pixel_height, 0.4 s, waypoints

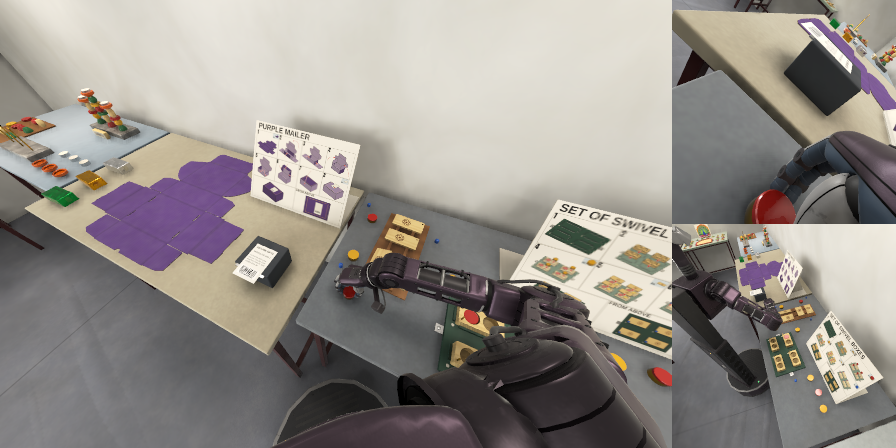R 38 626 281, 0 100 0, -91 0 41, 31, tips 13 17 105, 20 60 105, 6 61 105, -8 35 48, -18 34 43. Base. Camera 645, 0 75 66, 100 0 0

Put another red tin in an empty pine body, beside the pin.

R349287046500500500485t501515496i499492498m500492497r499501499l500500500 B500500500
